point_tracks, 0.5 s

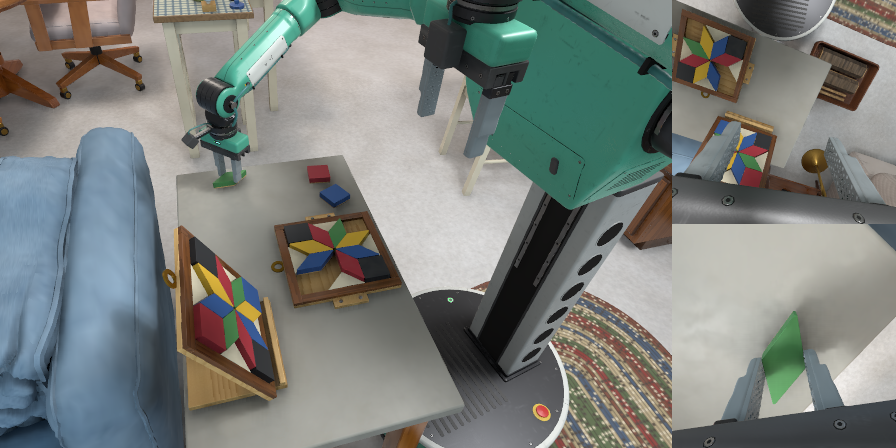R -266 -126 1117, -5 71 70, -88 -36 31, 37. L 128 -112 503, -5 72 70, 44 64 -63, 79. Camera 724, 5 -72 -69
0: (222.3, 131.6, 1.033)
1: (237.8, 176.5, 1.108)
2: (219.4, 169.0, 1.126)
10: (478.9, 11.8, 0.419)
11: (477.6, 147.0, 0.471)
12: (424.2, 102.4, 0.534)

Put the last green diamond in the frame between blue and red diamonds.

0: (238.5, 131.9, 0.967)
1: (253.4, 178.7, 1.045)
2: (233.6, 172.8, 1.056)
10: (479.4, 11.6, 0.419)
11: (477.9, 146.9, 0.471)
12: (424.5, 102.3, 0.534)
